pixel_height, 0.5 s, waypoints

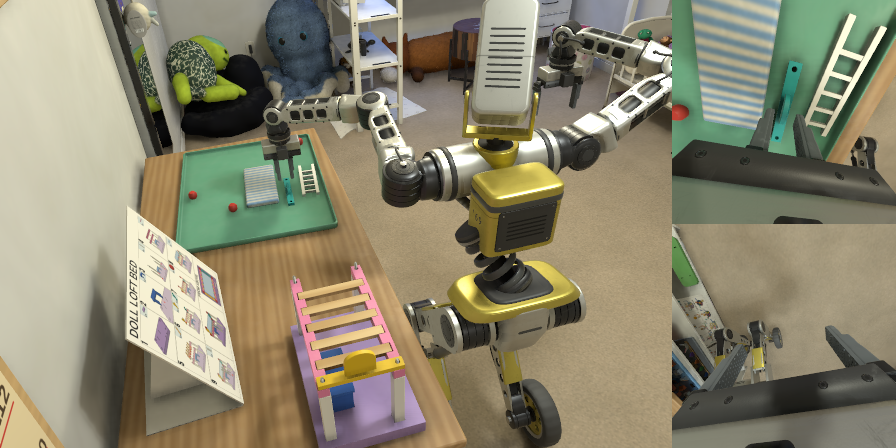R 580 693 1432, 0 100 0, 97 0 24, 110. L -222 844 1404, 0 100 -1, 98 0 18, 28. Base. Camera 913, -5 60 80, 100 8 0

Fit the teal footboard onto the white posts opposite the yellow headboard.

R553106220500500500500 L285174069500500500500 B498500500
